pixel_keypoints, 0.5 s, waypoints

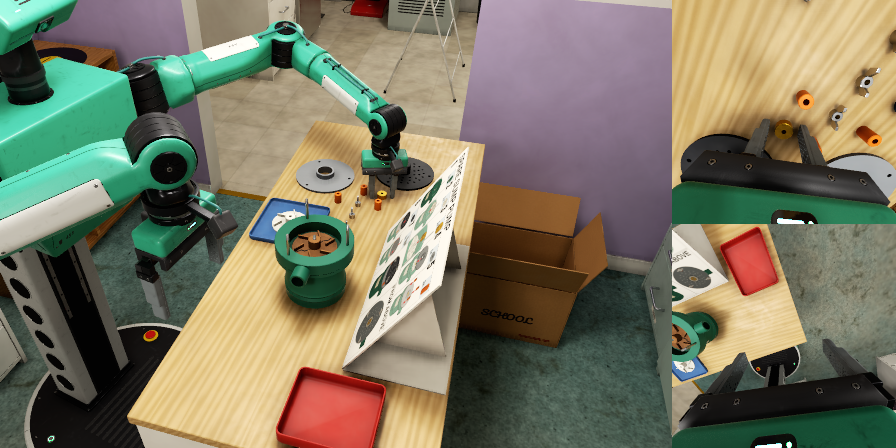R -202 78 784, 0 78 63, -45 56 -70, 110. L 119 -80 1472, -1 78 63, -100 3 -4, 42. Base. Camera 873, 1 -78 -63

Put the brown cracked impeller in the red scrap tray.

R341466498376541481335602517 L547386492 B500500500
